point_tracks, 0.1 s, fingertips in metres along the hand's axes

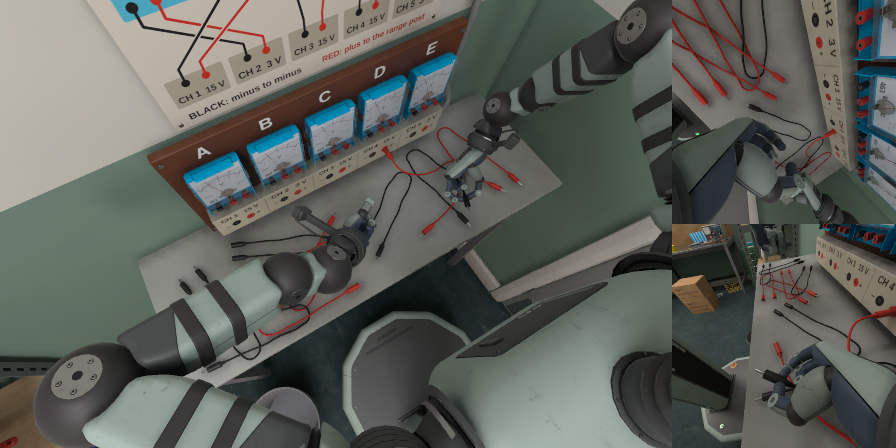R 289 -51 777, 27 92 30, -93 17 32, 1, tips 13 29 90, 16 47 92, 6 38 52, -9 36 47. L 65 -37 656, 53 -76 37, 7 -40 -92, 11, tips 14 -23 90, 15 -56 91, 5 -36 63, -9 -34 55. Base. Camera 762, -1 -38 -93
0: (455.6, 147.7, 0.741)
1: (469.4, 199.5, 0.774)
2: (459.6, 201.3, 0.780)
3 thumb: (0.013, 0.029, 0.090)
4 index: (0.016, 0.047, 0.092)
5 middle: (0.006, 0.038, 0.052)
6 ring: (-0.009, 0.036, 0.047)
10: (335.5, 254.0, 0.612)
11: (370.7, 199.8, 0.642)
12: (368.2, 207.1, 0.670)
13 thumb: (0.014, -0.023, 0.090)
14 index: (0.015, -0.056, 0.091)
15 middle: (0.005, -0.036, 0.063)
16 ring: (-0.009, -0.034, 0.055)
base: (0.000, 0.000, 0.000)

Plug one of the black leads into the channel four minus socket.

0: (456.0, 144.8, 0.746)
1: (464.7, 199.3, 0.768)
2: (455.2, 199.8, 0.777)
3 thumb: (0.017, 0.046, 0.081)
4 index: (0.019, 0.031, 0.081)
5 middle: (0.006, 0.037, 0.053)
10: (335.5, 254.1, 0.612)
11: (370.7, 199.8, 0.642)
12: (368.1, 207.1, 0.670)
14 index: (0.014, -0.056, 0.091)
16 ring: (-0.009, -0.034, 0.056)
